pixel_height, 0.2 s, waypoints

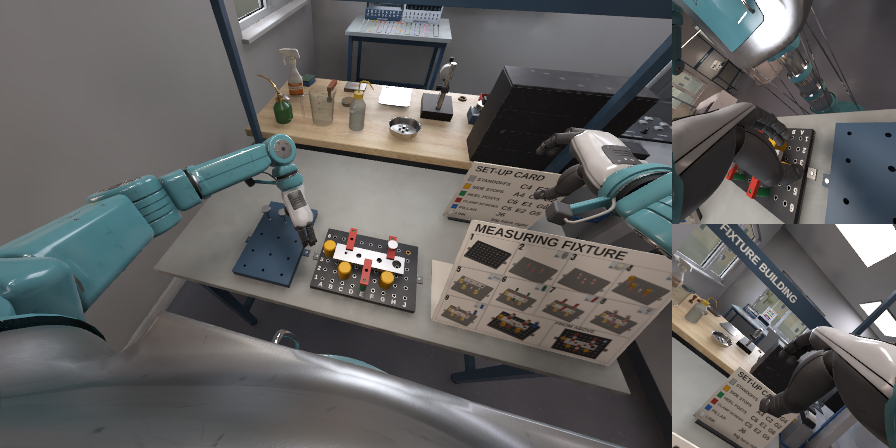R 378 275 321, 14 83 54, 20 -56 80, 65, tips 15 6 125, 24 87 125, 7 87 126. L -92 516 348, 0 100 -1, -53 0 85, 42, tips 16 -19 124, 24 -75 126, 7 -75 125. Base. Head 14 53. Camera 660, 0 80 60, 100 0 0

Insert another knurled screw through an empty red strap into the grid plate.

R545171384500500500501t500500500i500500500m500500500 L298229141501482500499t500500500i500500500m500500500 B500500500
